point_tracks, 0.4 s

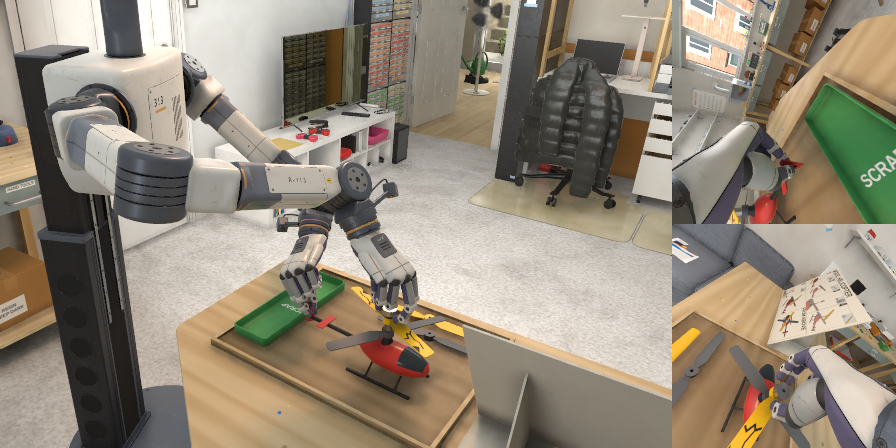R 93 144 1014, -3 90 43, 71 32 -63, 29, tips 15 25 125, 24 69 125, 6 69 125, -10 40 66, -21 39 60. L -49 162 1133, 31 95 3, 60 -22 77, 0, tips 16 -41 124, 16 -53 125, 6 -45 63, -10 -43 56, -22 -42 51. Base. Camera 1521, 3 -91 -42
0: (394.3, 245.0, 0.963)
1: (378.5, 301.8, 1.029)
2: (400.7, 313.6, 0.998)
3: (0.015, 0.025, 0.125)
4: (0.024, 0.069, 0.125)
5: (0.006, 0.069, 0.125)
6: (-0.010, 0.040, 0.066)
7: (-0.021, 0.039, 0.060)
10: (289.7, 248.0, 1.129)
11: (312.6, 306.2, 1.141)
12: (306.0, 309.7, 1.125)
13: (0.016, -0.041, 0.124)
14: (0.016, -0.053, 0.125)
15: (0.006, -0.045, 0.063)
16: (-0.010, -0.043, 0.056)
17: (-0.022, -0.042, 0.051)
base: (0.000, 0.000, 0.000)

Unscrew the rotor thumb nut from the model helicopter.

0: (395.1, 245.1, 0.963)
1: (391.2, 300.2, 1.036)
2: (389.0, 316.0, 0.991)
4: (0.024, 0.070, 0.125)
7: (-0.021, 0.039, 0.059)
10: (289.8, 248.0, 1.130)
11: (312.7, 306.1, 1.141)
12: (306.1, 309.6, 1.125)
13: (0.020, -0.052, 0.120)
14: (0.019, -0.040, 0.121)
17: (-0.021, -0.042, 0.051)
